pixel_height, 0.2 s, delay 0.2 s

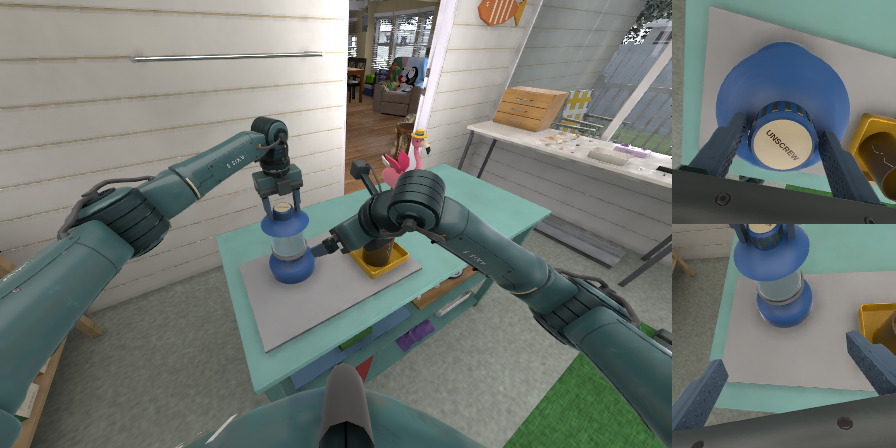R 6 312 340, -46 74 49, 72 -1 69, 110. L -143 363 499, 0 100 1, 86 0 52, 67. Base. Camera 605, 0 63 77, 100 0 0

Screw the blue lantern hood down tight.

R338236293500500500501 L283210242501393500500 B500500500
